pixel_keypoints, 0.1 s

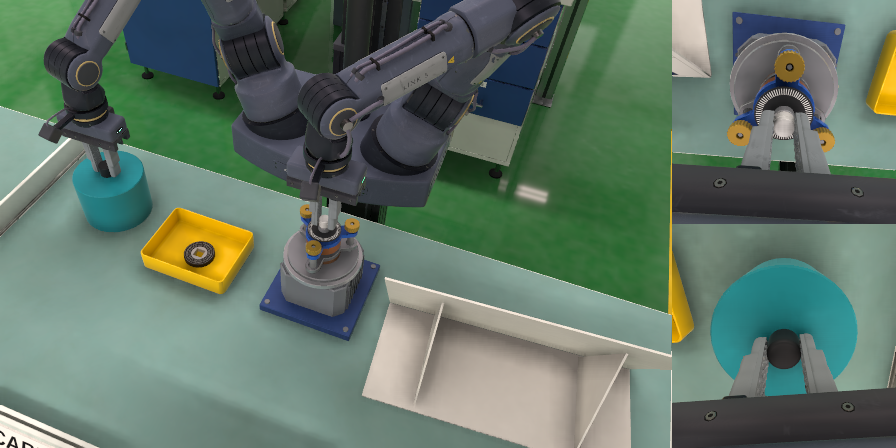R -433 -108 1150, -4 67 75, -94 -29 20, 27. L -18 -9 980, -4 66 75, -94 -29 20, 17. Base. Camera 916, 4 -67 -74

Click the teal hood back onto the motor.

R255337500276415502267411498 L490405497473482499503495496 B500500500
